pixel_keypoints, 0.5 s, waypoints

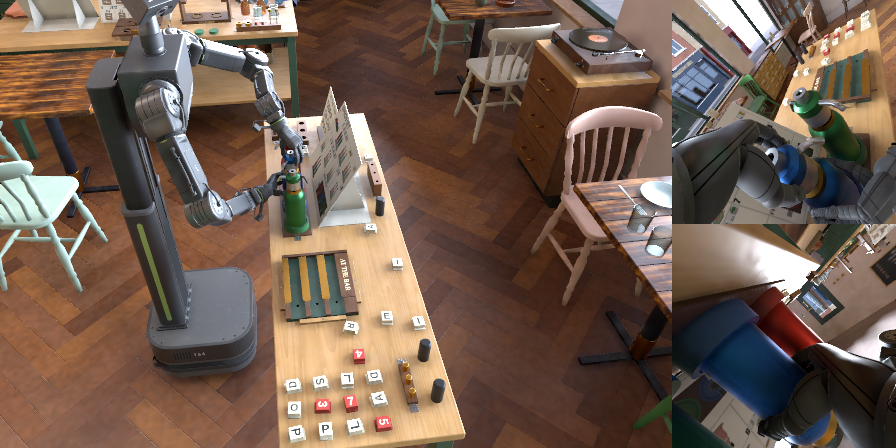R -152 -139 1971, 99 -8 8, -11 -66 75, 64, tips 13 2 104, 18 79 105, 3 79 105, -10 80 102, -24 80 90. L -154 -223 1900, 1 75 66, -82 -37 44, 40, tips 13 -11 105, 20 -64 105, 5 -64 106, -8 -34 48, -18 -34 43. Base. Camera 1312, -1 -75 -66

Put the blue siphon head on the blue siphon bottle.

R424445500458450503457433497t501531496i500483500m500491499r500494501l501499500 L453360501450401500460408502t503470492i498516497m499515495r500499500l500499500
